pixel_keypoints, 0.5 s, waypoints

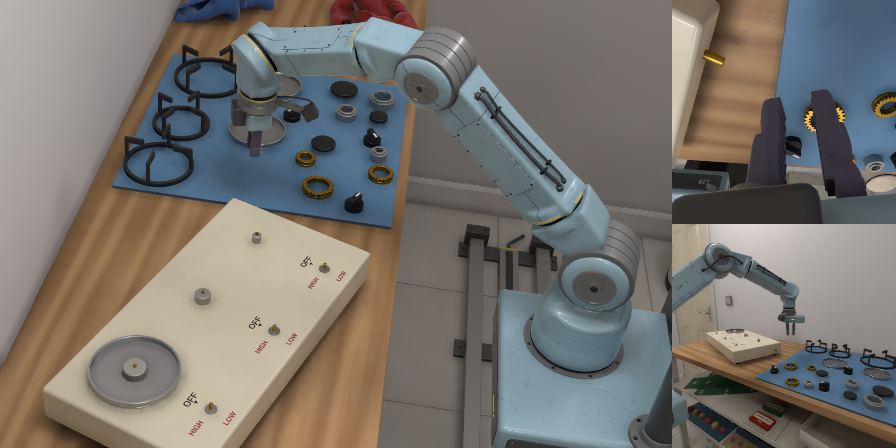R -143 -133 1882, -11 76 64, -23 -65 73, 17. Base. Camera 1252, 9 -76 -64

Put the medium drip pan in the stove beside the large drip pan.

R422299501420394501416375501 B500400501
